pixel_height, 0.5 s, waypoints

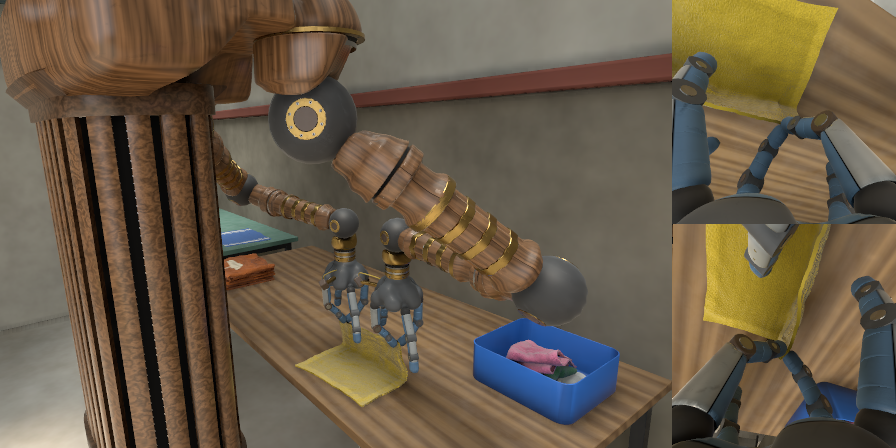R 135 544 1043, 0 100 4, 98 -1 21, 0, tips 0 -8 175, 116 0 177, 0 12 174, -115 0 177. L 11 544 1193, 0 100 4, -98 0 -22, 0, tips 0 8 175, 115 0 177, 0 -6 172, -115 0 177. Base. Camera 649, -1 22 98, 100 4 0

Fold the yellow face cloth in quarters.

R379347110505500491499t500512492i501500499m500482488r500500500 L329322110505500491500t500488492i500500500m500514490r500500500 B500500500
